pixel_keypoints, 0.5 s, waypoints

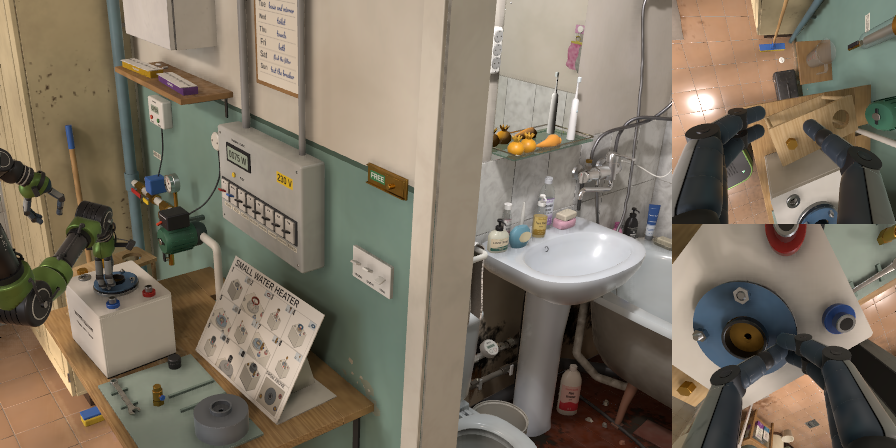R -625 160 2047, -1 92 40, 10 40 -91, 0, tips 0 -5 142, 12 1 143, -12 8 146. L -873 -29 2267, 10 73 68, 91 -34 23, 42, tips 0 30 146, 12 -28 146, -12 -29 147. Base. Camera 1207, 1 -92 -40

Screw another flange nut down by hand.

R268525500274579503272589497t500489503i500514503m500507501 L199439500225478500203490500t500500499i500500500m500500500
